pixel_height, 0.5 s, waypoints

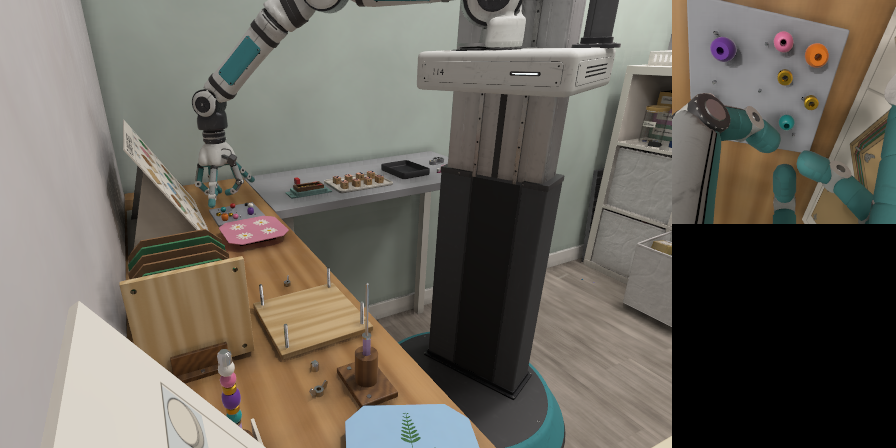R -330 384 1156, 1 100 0, -96 1 28, 21, tips 0 -18 133, 112 -37 130, 10 15 133, -10 15 133, -112 -36 130. Camera 444, -1 38 92, 100 2 0

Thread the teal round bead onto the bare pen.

R223210010500504501499t500501500i501500499m500500500r500500499l500500499
